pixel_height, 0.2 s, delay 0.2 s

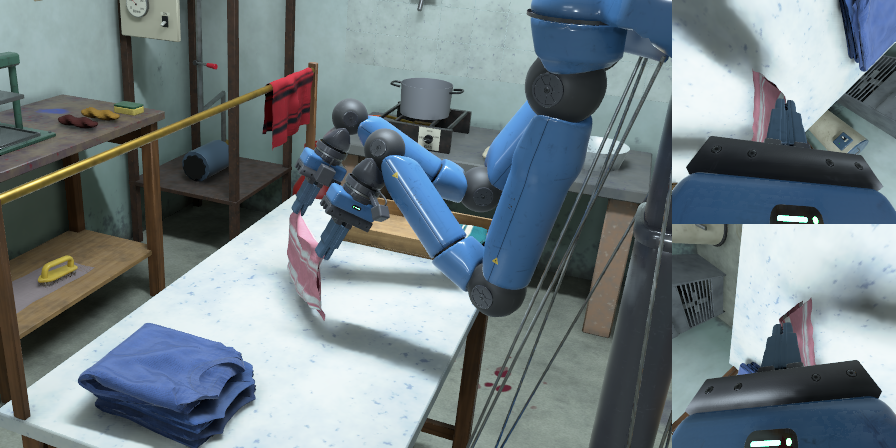R -51 600 1488, -44 89 -12, 86 46 23, 2. L 6 600 1277, -46 88 -11, -85 -47 -24, 2. Base. Camera 759, 2 39 92, 100 -5 0

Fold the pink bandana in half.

R307215139499500501498 L332258139499500499498 B500500500
